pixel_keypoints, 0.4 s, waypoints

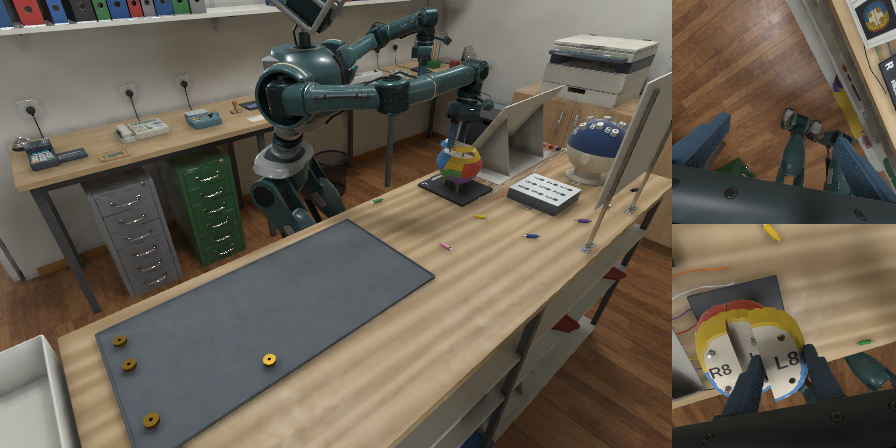R 373 -255 1189, -12 88 46, -77 21 -60, 42. L 328 -559 1468, 2 83 56, -12 56 -82, 110. Base. Camera 642, -2 -83 -56

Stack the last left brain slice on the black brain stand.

R631317520625374516616376521 L587232500 B500500500
